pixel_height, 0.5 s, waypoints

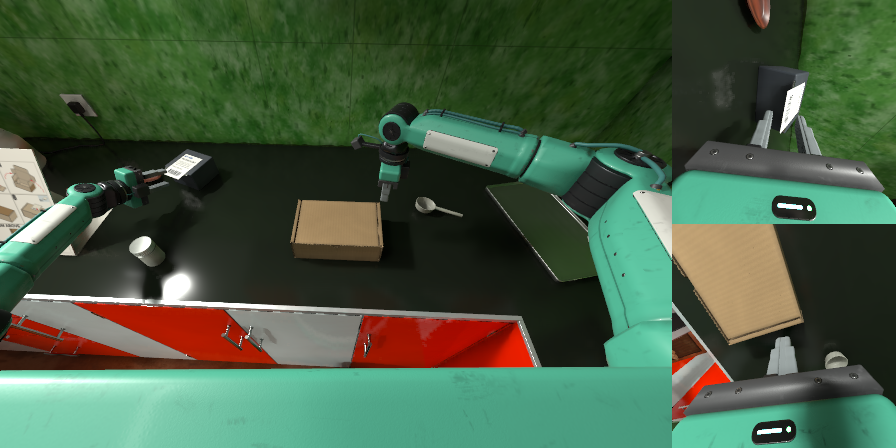R 136 510 494, -1 100 -8, 22 8 97, 0. L -566 567 630, 37 38 84, 17 -92 34, 34. Base. Head 0 52. Camera 653, 0 79 61, 100 0 0

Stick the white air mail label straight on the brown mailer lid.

R384195142500500500501 L167173083500500500483 B500500500
